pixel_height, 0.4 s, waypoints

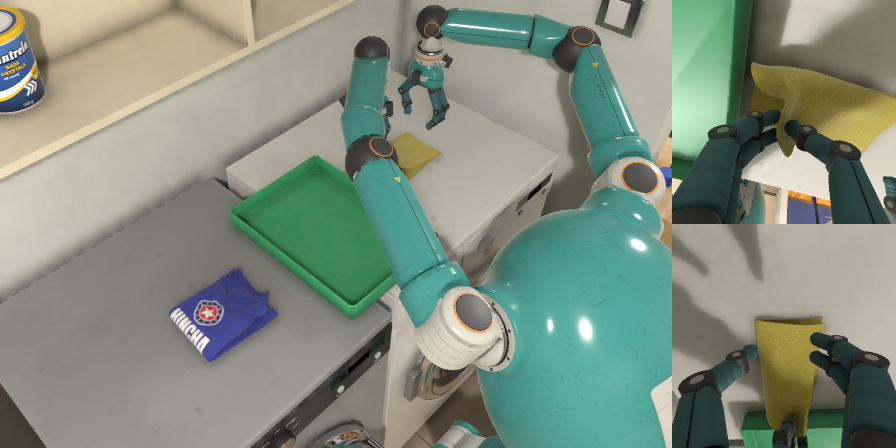R 192 913 1232, -3 100 -4, 72 0 -70, 57, tips 0 -38 145, 12 36 147, -12 37 146. L 84 925 1111, 7 99 -13, 51 7 86, 3, tips 0 9 144, 12 -11 146, -12 -10 145. Base. Camera 1003, -1 72 69, 100 1 0

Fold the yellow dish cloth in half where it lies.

R419114090501500499500t500499500i500500500m500500500 L374151079500500501525t500513502i500490500m500489501 B500500500
